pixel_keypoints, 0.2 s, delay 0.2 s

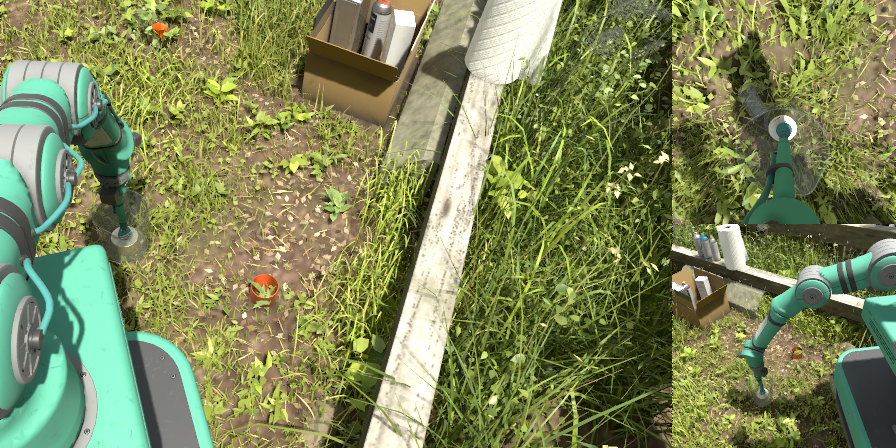R -483 24 1399, -15 59 79, 98 20 4, 40. Camera 1257, 15 -59 -79

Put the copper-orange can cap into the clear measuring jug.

R279426445
